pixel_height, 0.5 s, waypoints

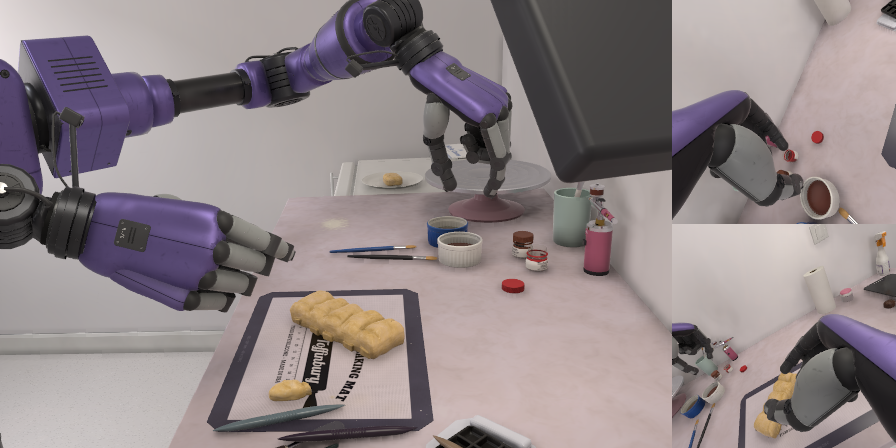R -131 323 862, 53 47 71, 80 1 -60, 37, tips 26 38 217, 26 126 219, 11 77 130, -17 70 115, -38 68 105. L 232 324 1144, 9 98 15, -78 -2 62, 33, tips 27 -40 217, 27 -123 219, 11 -76 130, -17 -70 115, -38 -68 104. Camera 506, -2 32 95, 100 6 0

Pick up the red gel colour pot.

R330222179542495469501t500500500i499500500m500500500r500500500l500500500 L526212119506492492501t500501500i499499500m500500500l500500500
